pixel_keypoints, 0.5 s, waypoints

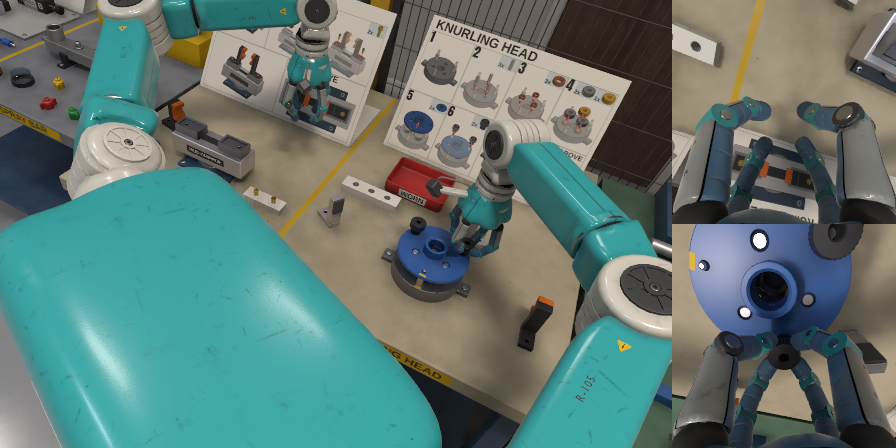R 226 34 835, -13 69 71, 80 -36 49, 20, tips 0 -16 123, 17 0 122, 0 17 123, -17 0 123. L -60 -222 955, -13 68 72, -75 41 -52, 35, tips 0 24 123, 24 0 123, 0 -24 123, -24 0 123. Base. Camera 681, 13 -69 -72

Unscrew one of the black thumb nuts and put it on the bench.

R654450500633535501627518498t500523485i469500477m500467476r532500477 L474246501457337499480324502t500500500i501500500m500499500r499500500 B500500500
